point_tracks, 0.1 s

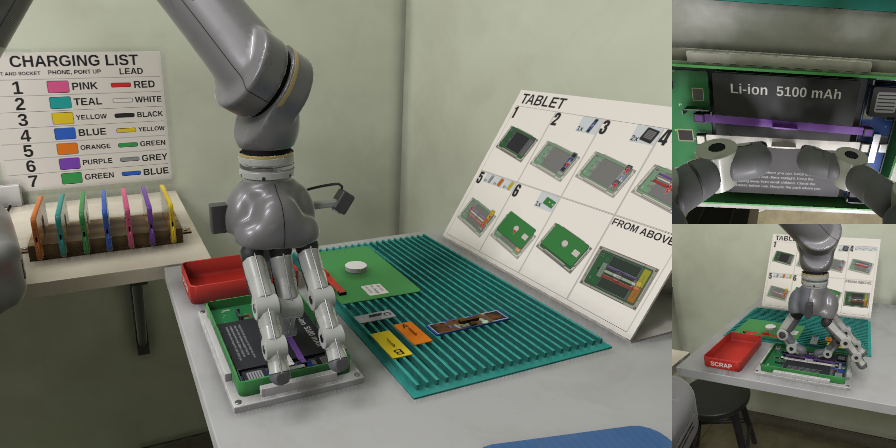R -73 116 669, 1 95 31, 38 28 -88, 17, tips 0 -21 158, 30 125 157, 0 19 160, -30 124 157. Camera 1152, 0 -95 -31
0: (268.8, 224.6, 0.632)
1: (268.6, 314.3, 0.685)
2: (277.6, 328.1, 0.653)
3: (0.000, -0.021, 0.158)
4: (0.030, 0.125, 0.157)
5: (0.000, 0.019, 0.160)
6: (-0.030, 0.124, 0.157)

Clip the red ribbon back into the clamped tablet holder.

0: (274.7, 206.0, 0.644)
1: (273.8, 295.3, 0.699)
2: (283.4, 308.6, 0.664)
3: (0.000, -0.022, 0.158)
5: (0.000, 0.020, 0.160)
6: (-0.030, 0.124, 0.156)
